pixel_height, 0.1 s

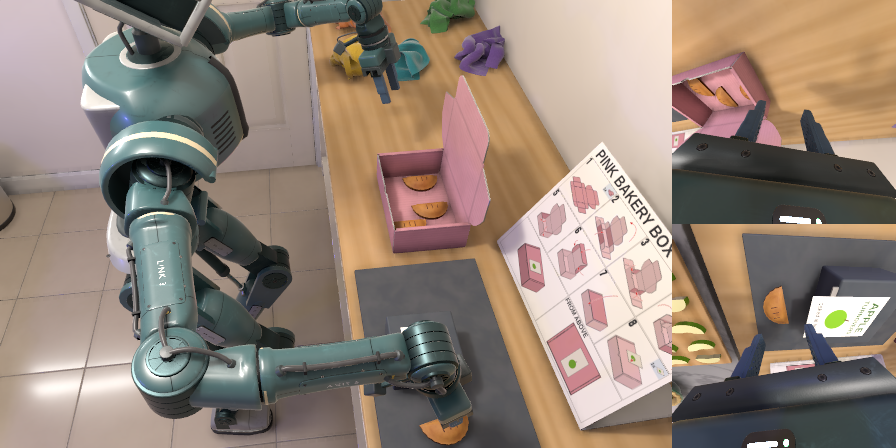R 144 792 345, 23 96 13, -35 -4 93, 56. L 108 737 1081, 30 94 -14, 42 0 91, 50. Base. Camera 917, -2 74 67, 100 3 0

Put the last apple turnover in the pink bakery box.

R442413118500499500500 L389091179 B500500500
